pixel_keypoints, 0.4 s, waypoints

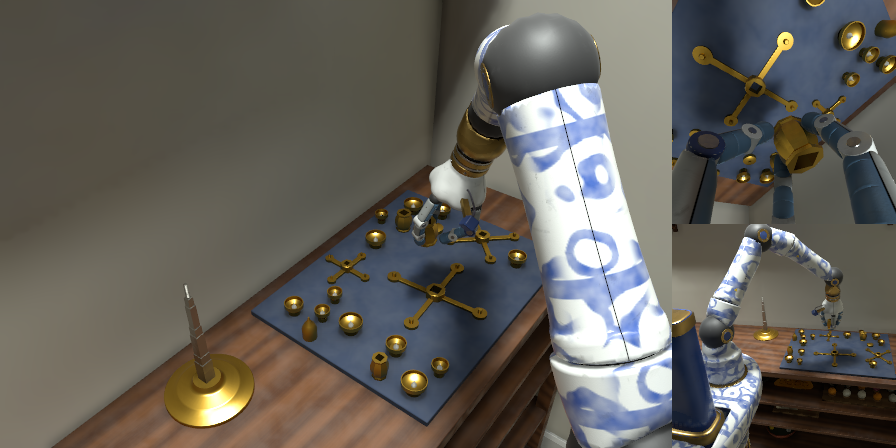R 165 11 1028, -22 67 71, -85 -49 19, 34, tips 0 -19 147, 25 12 153, -25 13 153. Base. Camera 802, -3 -80 -60

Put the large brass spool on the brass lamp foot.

R544416436533515433508505418t500500500i490499498m510499498 B500500500
